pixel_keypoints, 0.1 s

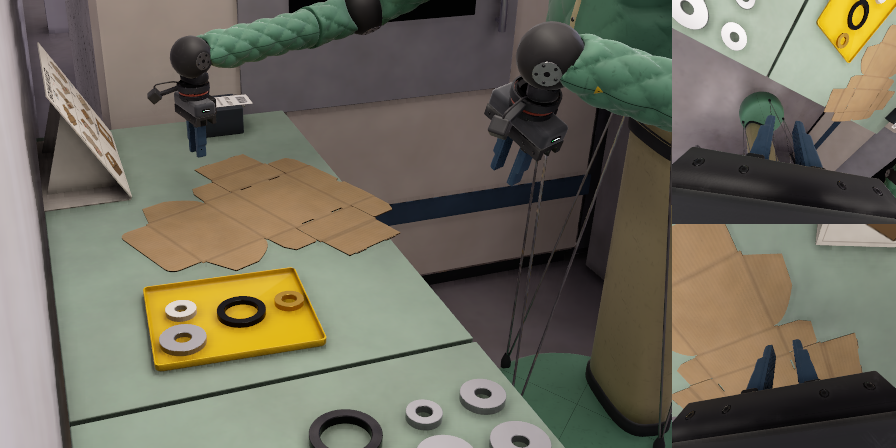R -306 -166 1915, -1 88 47, -56 -39 73, 25. L 254 -82 1285, -13 66 74, -57 -66 49, 26. Base. Camera 875, 1 -88 -47

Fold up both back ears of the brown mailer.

R358310500 L695327501661402501682431502 B500500500
